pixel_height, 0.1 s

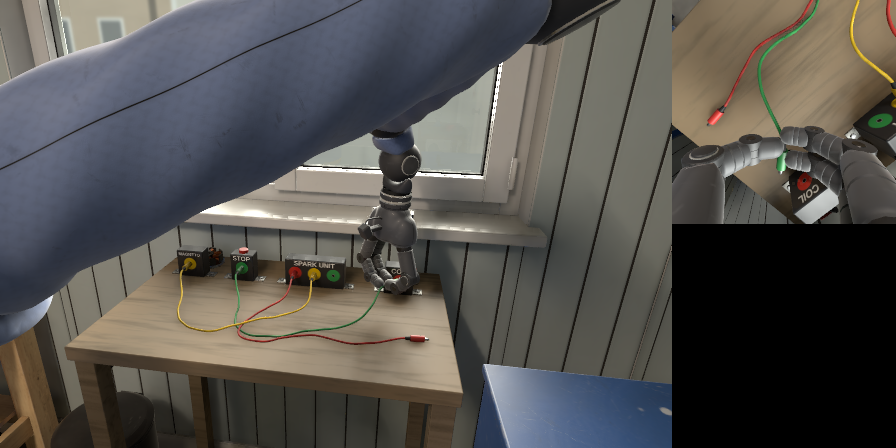R 110 404 757, -3 100 5, -59 -6 81, 0, tips 0 -12 158, 15 5 159, -15 12 160. Base. Camera 467, 1 34 94, 100 -2 0

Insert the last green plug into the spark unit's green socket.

R373284065502481503500t500520485i500485490m500479489
